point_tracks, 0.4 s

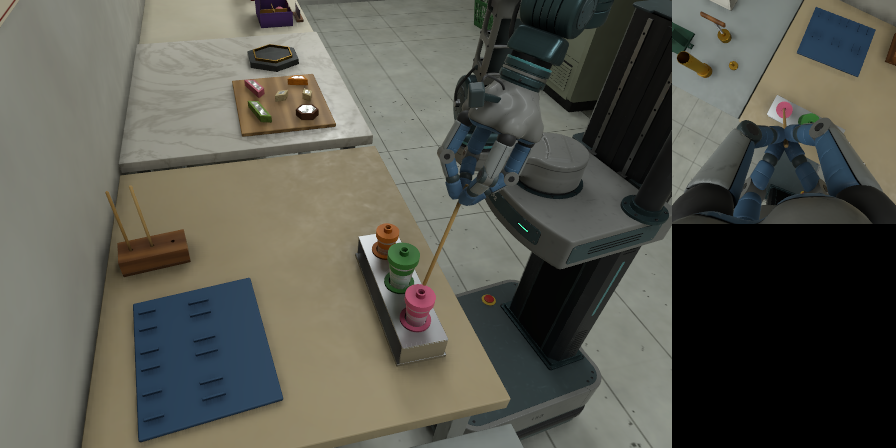R 186 -46 705, -33 85 41, 2 -43 90, 3, tips 0 -9 157, 13 0 156, 0 13 156, -10 0 156. Base. Camera 735, 2 -74 -67
0: (504.3, 111.4, 0.656)
1: (466.9, 193.7, 0.694)
2: (463.4, 187.8, 0.715)
3: (0.000, -0.009, 0.157)
4: (0.013, 0.000, 0.156)
5: (0.000, 0.013, 0.156)
6: (-0.010, 0.000, 0.156)
base: (0.000, 0.000, 0.000)

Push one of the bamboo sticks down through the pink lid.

0: (502.9, 119.7, 0.669)
1: (466.0, 199.7, 0.708)
2: (463.0, 194.5, 0.727)
3: (0.000, -0.008, 0.156)
4: (0.011, 0.001, 0.155)
5: (0.002, 0.010, 0.154)
6: (-0.008, 0.001, 0.155)
